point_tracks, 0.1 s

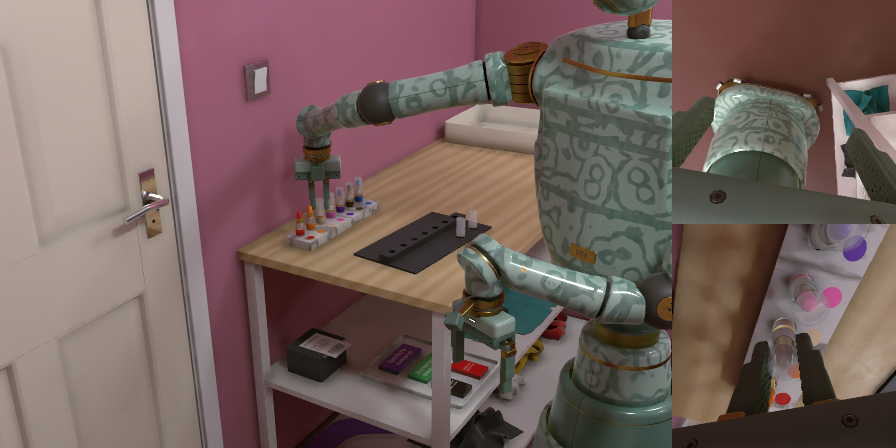R -40 -49 2043, 5 93 38, 100 -4 -3, 21. L 254 254 1424, 4 92 38, -55 -30 78, 110. Base. Camera 801, -4 -92 -38
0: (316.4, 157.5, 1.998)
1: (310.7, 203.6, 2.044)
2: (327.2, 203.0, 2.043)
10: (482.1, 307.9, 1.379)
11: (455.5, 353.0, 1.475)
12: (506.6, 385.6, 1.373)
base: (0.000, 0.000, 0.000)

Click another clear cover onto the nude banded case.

0: (316.3, 157.8, 1.999)
1: (308.6, 203.9, 2.045)
2: (329.1, 203.2, 2.043)
10: (482.0, 307.9, 1.379)
11: (455.5, 353.0, 1.475)
12: (506.6, 385.6, 1.373)
